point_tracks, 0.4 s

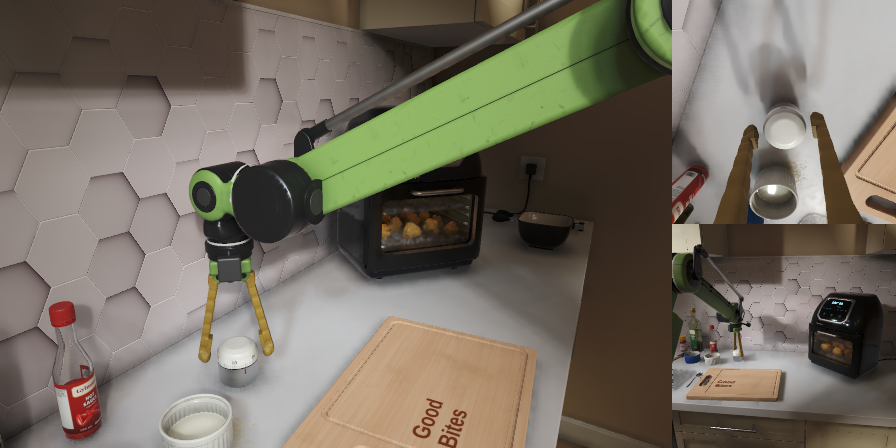R -157 197 715, 0 96 29, 98 -5 18, 81. Camera 444, 0 -96 -29
0: (230.9, 277.9, 0.680)
1: (202.8, 351.2, 0.706)
2: (267.9, 344.7, 0.724)

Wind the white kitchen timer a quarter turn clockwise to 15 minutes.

0: (232.3, 250.9, 0.664)
1: (198.4, 327.4, 0.688)
2: (274.9, 320.5, 0.709)
